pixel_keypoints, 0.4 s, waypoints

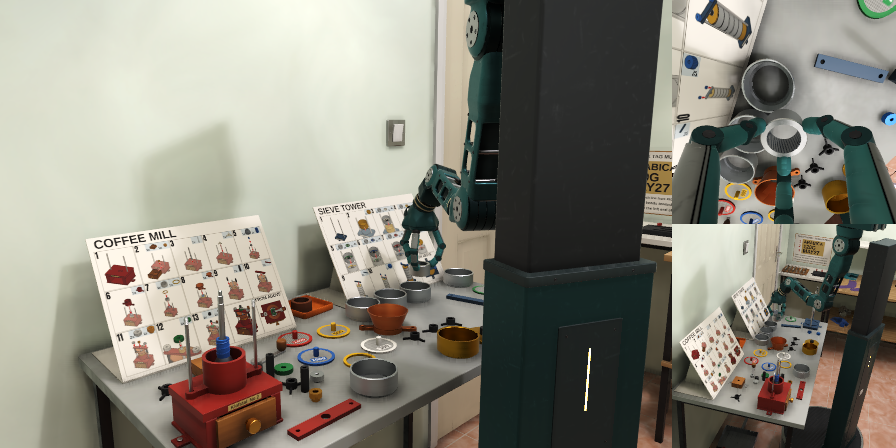R 227 104 1422, 2 98 19, 59 14 -80, 49, tips 0 -33 152, 28 16 152, -29 17 152. Base. Camera 481, -2 -98 -18

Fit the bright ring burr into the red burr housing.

R556483408545552401566556419t500517493i478487490m523487489 B500500500
